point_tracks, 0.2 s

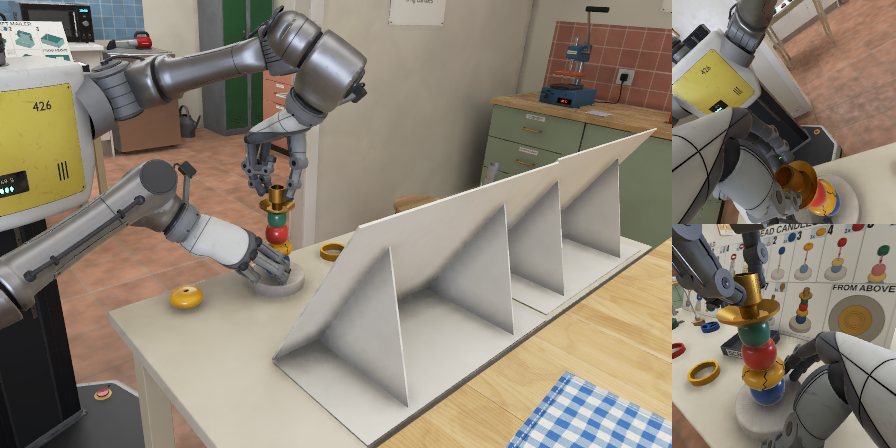R -132 72 893, 31 49 81, 86 22 -46, 78, tips 11 4 134, 26 98 136, 7 98 135, -11 43 72. L -98 -59 853, -5 92 38, 86 24 -46, 34, tips 14 -25 134, 26 -76 136, 6 -76 135, -11 -43 71. Base. Camera 473, 5 -91 -40
0: (226.2, 231.3, 0.795)
1: (237.5, 257.4, 0.915)
2: (282.0, 271.9, 0.870)
3: (0.011, 0.004, 0.134)
4: (0.026, 0.098, 0.136)
5: (0.007, 0.098, 0.135)
6: (-0.011, 0.043, 0.072)
10: (276.6, 115.4, 0.807)
11: (289.3, 191.2, 0.840)
12: (263.1, 184.5, 0.865)
13: (0.014, -0.025, 0.134)
14: (0.026, -0.076, 0.136)
15: (0.006, -0.076, 0.135)
16: (-0.011, -0.043, 0.071)
base: (0.000, 0.000, 0.000)

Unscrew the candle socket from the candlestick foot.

0: (227.4, 235.3, 0.798)
1: (237.4, 260.0, 0.918)
2: (281.6, 275.9, 0.874)
4: (0.025, 0.098, 0.136)
5: (0.003, 0.096, 0.136)
6: (-0.010, 0.043, 0.071)
10: (276.1, 115.7, 0.804)
11: (283.5, 193.0, 0.831)
12: (269.3, 182.9, 0.873)
13: (0.014, -0.026, 0.134)
14: (0.026, -0.075, 0.136)
